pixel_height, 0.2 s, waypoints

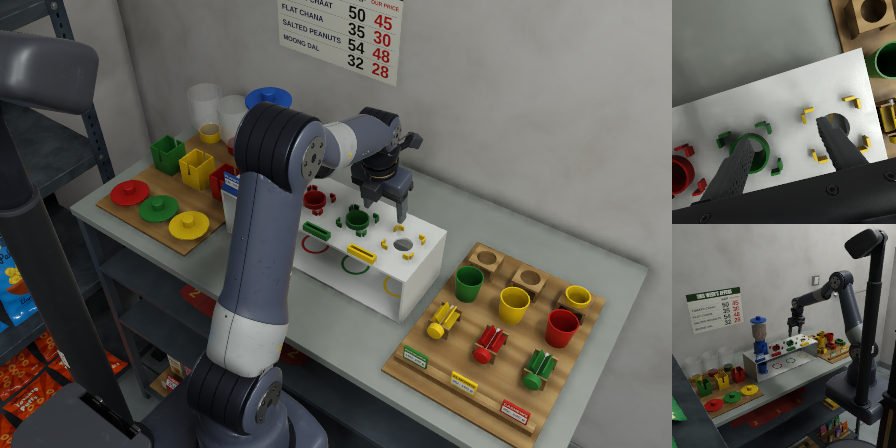R 104 864 950, 13 98 17, 82 -1 -58, 68. Base. Camera 1053, 0 69 72, 100 -1 0

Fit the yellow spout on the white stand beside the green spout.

R411212190502500499500 B500500500
